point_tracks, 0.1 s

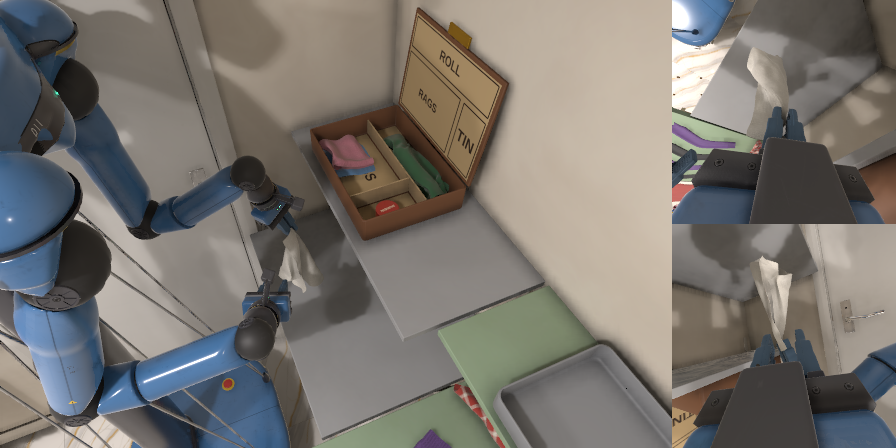R -139 145 1061, 5 -30 95, -100 2 6, 32. L -117 11 1163, 32 54 78, 54 -78 32, 9. Base. Camera 1196, -5 -65 -75
0: (264.4, 311.2, 0.947)
1: (285.8, 285.9, 1.060)
2: (263.5, 286.3, 1.063)
10: (267.9, 200.0, 1.070)
11: (291.8, 223.0, 1.168)
12: (285.1, 232.0, 1.159)
base: (0.000, 0.000, 0.000)

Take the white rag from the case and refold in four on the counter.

0: (264.2, 306.1, 0.954)
1: (286.2, 280.5, 1.065)
2: (264.2, 281.0, 1.069)
10: (267.9, 200.0, 1.070)
11: (291.3, 223.6, 1.167)
12: (285.6, 231.4, 1.159)
